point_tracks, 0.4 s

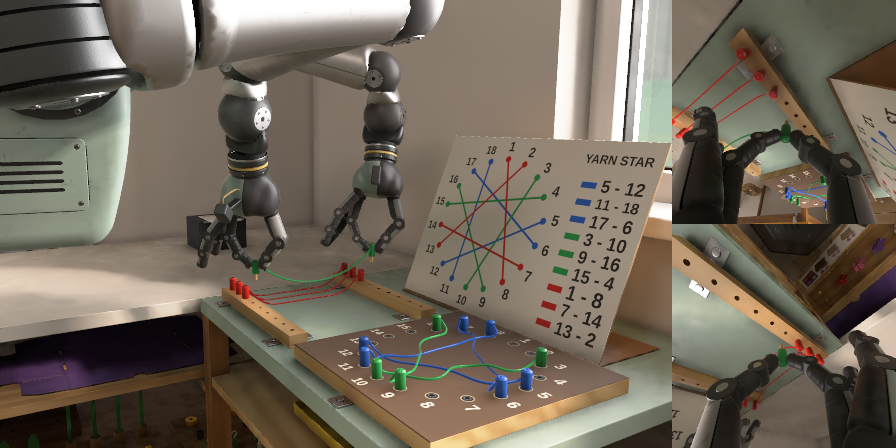R -129 56 969, 0 91 42, -97 -11 23, 7, tips 0 -15 144, 23 79 144, 0 10 146, -23 78 145. L 63 35 1090, -11 99 -9, 98 9 -15, 7, tips 0 15 144, 23 -84 143, 0 -10 146, -23 -79 144. Base. Camera 313, 0 -99 -17
0: (248.8, 187.8, 0.918)
1: (261.3, 259.3, 0.966)
2: (245.3, 257.2, 0.972)
3: (0.000, -0.015, 0.144)
4: (0.023, 0.079, 0.144)
5: (0.000, 0.010, 0.146)
6: (-0.023, 0.078, 0.145)
10: (377.4, 176.3, 1.101)
11: (377.9, 243.3, 1.088)
12: (363.0, 241.8, 1.092)
13: (0.000, 0.015, 0.144)
14: (0.023, -0.084, 0.143)
15: (0.000, -0.010, 0.146)
16: (-0.023, -0.079, 0.144)
base: (0.000, 0.000, 0.000)

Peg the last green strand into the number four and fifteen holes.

0: (284.2, 178.6, 0.843)
1: (292.4, 256.2, 0.893)
2: (279.2, 254.7, 0.896)
3: (0.000, -0.005, 0.140)
4: (0.023, 0.078, 0.145)
5: (0.000, -0.005, 0.139)
10: (383.4, 166.0, 1.079)
11: (384.8, 234.1, 1.067)
12: (373.4, 233.3, 1.066)
13: (0.000, 0.005, 0.140)
14: (0.023, -0.090, 0.139)
15: (0.000, 0.007, 0.139)
